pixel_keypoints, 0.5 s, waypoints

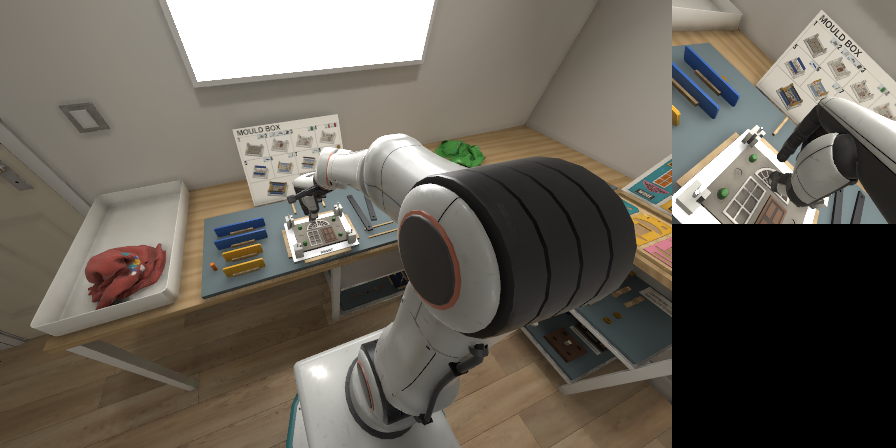R -90 -33 791, -1 66 75, -52 -64 56, 7, tips 22 46 176, 22 86 178, 9 62 105, -14 57 94, -30 55 85. Base. Camera 669, 0 -68 -73

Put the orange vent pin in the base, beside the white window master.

R405472410416520413415507425t500500500i500500500m500500500r500501500l500500499 B500500500
